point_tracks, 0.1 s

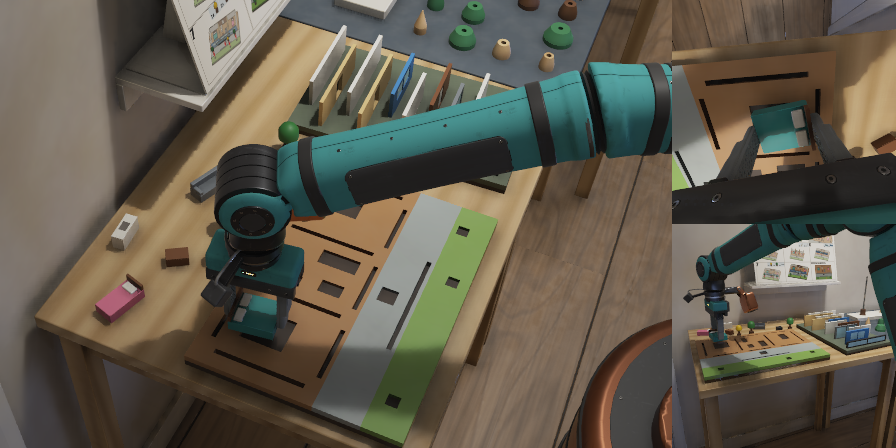R -102 111 1234, -5 66 75, -97 -23 13, 59. Camera 1830, 5 -66 -75
0: (253.9, 250.1, 1.144)
1: (284.7, 317.1, 1.229)
2: (225.9, 302.4, 1.239)

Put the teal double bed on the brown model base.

0: (266.4, 256.1, 1.152)
1: (291.2, 324.1, 1.234)
2: (242.7, 305.6, 1.250)
